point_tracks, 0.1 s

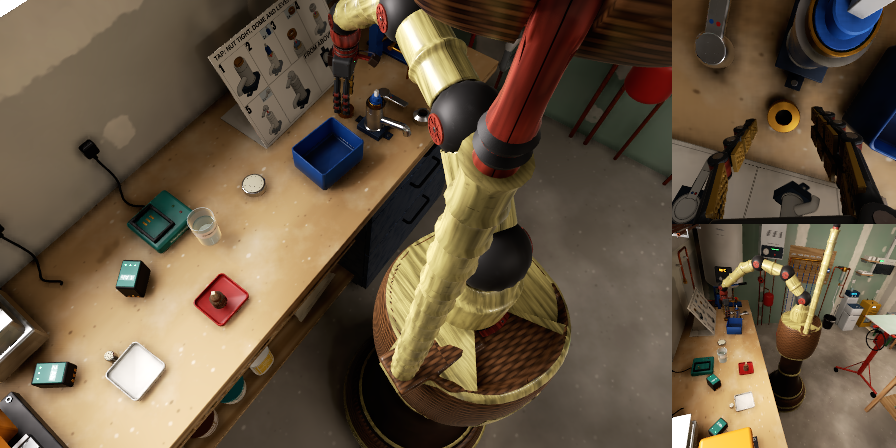R 29 -369 1432, 2 49 87, -28 84 -47, 71. Base. Camera 2048, -2 -47 -88
0: (344.8, 66.1, 1.328)
1: (349.0, 86.6, 1.453)
2: (340.7, 108.8, 1.411)
base: (0.000, 0.000, 0.000)

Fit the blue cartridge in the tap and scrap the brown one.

0: (344.9, 69.5, 1.337)
1: (348.9, 89.4, 1.463)
2: (340.7, 111.7, 1.421)
